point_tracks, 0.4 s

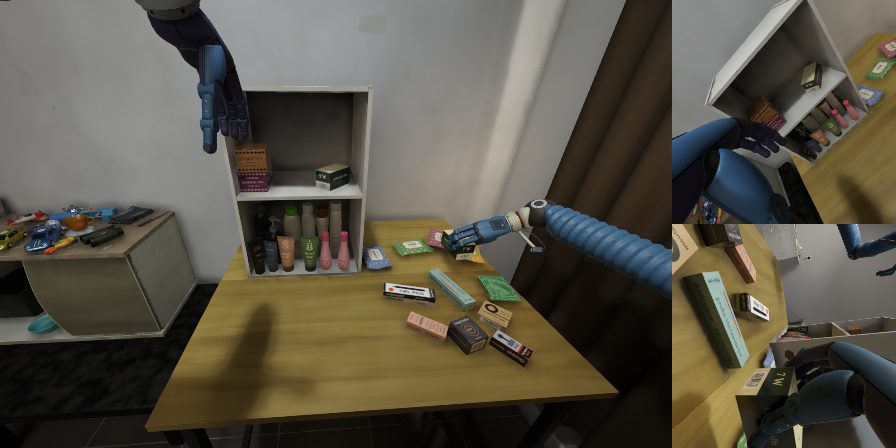R 439 76 860, -37 46 81, -92 -4 -40, 66, tips 15 2 144, 23 84 142, 6 83 142, -10 84 137. L -165 -132 375, -1 89 46, 7 46 -89, 116, tips 15 27 139, 23 -111 142, 6 -111 142, -10 -112 137. Camera 575, 1 -89 -46
0: (491.9, 229.7, 0.763)
1: (470.2, 244.9, 0.877)
2: (452.4, 244.9, 0.843)
3: (0.015, 0.002, 0.144)
4: (0.023, 0.084, 0.142)
5: (0.006, 0.083, 0.142)
6: (-0.010, 0.084, 0.137)
10: (208.0, 38.4, 0.320)
11: (208.6, 143.8, 0.315)
12: (238.4, 130.3, 0.436)
13: (0.015, 0.027, 0.139)
14: (0.023, -0.111, 0.142)
15: (0.006, -0.111, 0.142)
16: (-0.010, -0.112, 0.137)

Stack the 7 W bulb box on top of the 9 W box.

0: (486.8, 227.1, 0.735)
1: (463.8, 243.2, 0.846)
2: (448.2, 242.9, 0.819)
3: (0.015, 0.011, 0.145)
4: (0.022, 0.076, 0.141)
5: (0.006, 0.079, 0.141)
6: (-0.010, 0.082, 0.137)
10: (207.7, 38.4, 0.320)
11: (208.5, 143.9, 0.315)
12: (238.3, 130.2, 0.436)
